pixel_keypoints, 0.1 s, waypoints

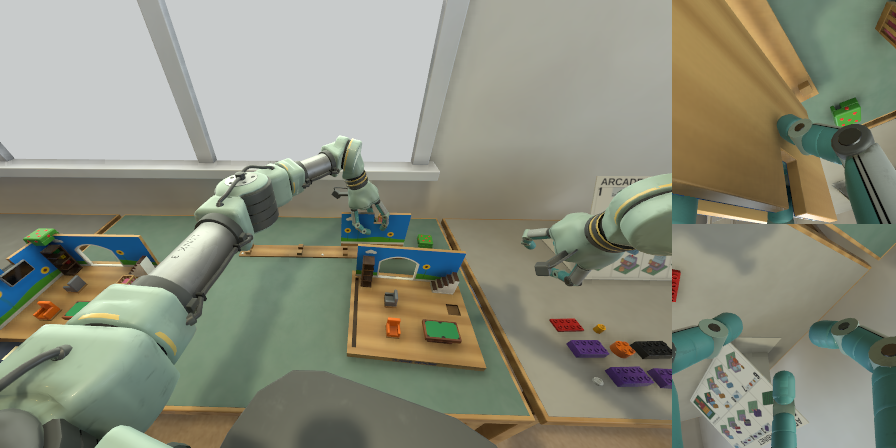R 437 56 501, 23 28 93, -3 -96 29, 49, tips 0 -41 146, 25 15 147, -24 14 147. L 115 1 736, 38 73 58, 2 -63 78, 22, tips 0 3 145, 21 -16 149, -22 -17 149. Base. Camera 589, 0 -78 -63

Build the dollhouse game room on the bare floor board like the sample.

R752519500714562501705516498t500500500i500500500m500500500 L522447478534490479536500489t500485491i497509498m503510498 B500500500
